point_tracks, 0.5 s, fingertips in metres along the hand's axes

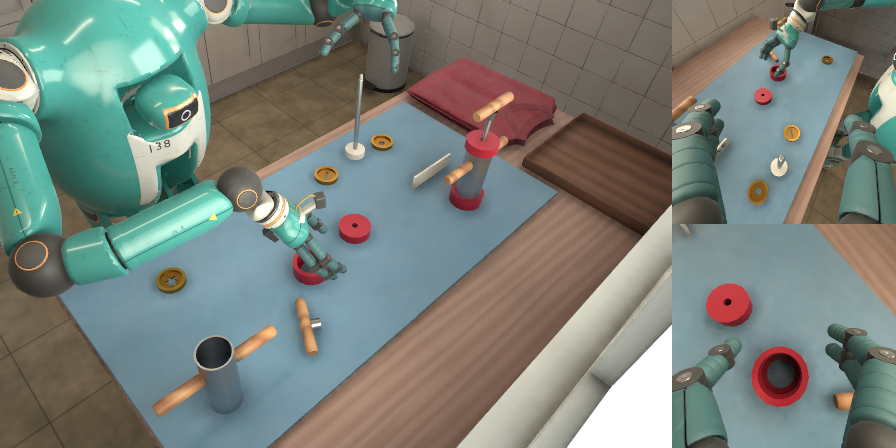R -15 47 971, 58 43 69, 25 71 -66, 91, tips 0 -55 145, 12 53 147, -12 53 147. L 49 -340 1046, -28 95 -9, -95 -26 18, 126, tips 0 75 145, 12 -74 147, -12 -74 147. Base. Camera 1683, 4 -68 -73
0: (285.7, 220.0, 0.889)
1: (320.1, 226.6, 1.008)
2: (334.4, 270.4, 0.935)
3 thumb: (0.000, -0.055, 0.145)
4 index: (0.012, 0.053, 0.147)
5 middle: (-0.012, 0.053, 0.147)
10: (375.4, 1.3, 1.057)
11: (325.1, 48.0, 1.059)
12: (393.9, 62.8, 1.033)
13 thumb: (0.000, 0.075, 0.145)
14 index: (0.012, -0.074, 0.147)
15 middle: (-0.012, -0.074, 0.147)
base: (0.000, 0.000, 0.000)

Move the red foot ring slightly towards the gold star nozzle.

0: (277.5, 219.1, 0.886)
1: (313.2, 226.1, 1.005)
2: (326.4, 270.0, 0.932)
4 index: (0.012, 0.053, 0.146)
5 middle: (-0.012, 0.053, 0.146)
10: (375.4, 1.4, 1.057)
11: (325.1, 48.1, 1.059)
12: (393.9, 62.9, 1.033)
